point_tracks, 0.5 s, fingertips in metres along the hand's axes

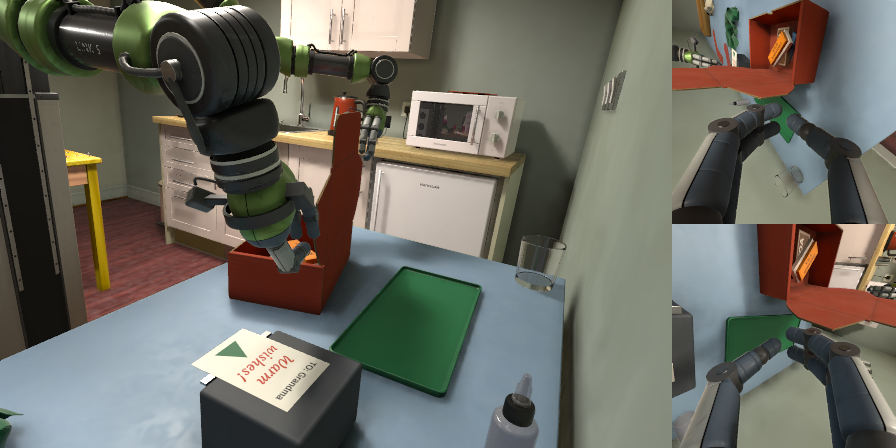R -41 18 486, 24 36 90, 4 -93 36, 5, tips 0 -11 145, 12 10 146, -12 10 147. L 78 -178 981, -21 81 -54, 7 57 82, 5, tips 0 12 145, 12 -10 147, -12 -11 147. Base. Camera 358, 7 -95 -31
0: (261.6, 196.6, 0.378)
1: (300.9, 247.2, 0.482)
2: (302.2, 228.4, 0.491)
3 thumb: (0.000, -0.011, 0.145)
4 index: (0.012, 0.010, 0.146)
5 middle: (-0.012, 0.010, 0.147)
10: (374.1, 118.9, 1.046)
11: (366.4, 154.8, 0.991)
12: (366.3, 147.6, 0.970)
13 thumb: (0.000, 0.012, 0.145)
14 index: (0.012, -0.010, 0.147)
15 middle: (-0.012, -0.011, 0.147)
base: (0.000, 0.000, 0.000)

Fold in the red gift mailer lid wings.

0: (256.9, 194.0, 0.377)
1: (297.4, 245.4, 0.481)
2: (298.8, 226.2, 0.490)
3 thumb: (0.000, -0.012, 0.145)
4 index: (0.012, 0.011, 0.146)
10: (372.4, 117.7, 1.045)
11: (364.7, 153.5, 0.990)
12: (364.6, 146.3, 0.970)
13 thumb: (0.000, 0.011, 0.145)
base: (-0.001, 0.000, 0.000)
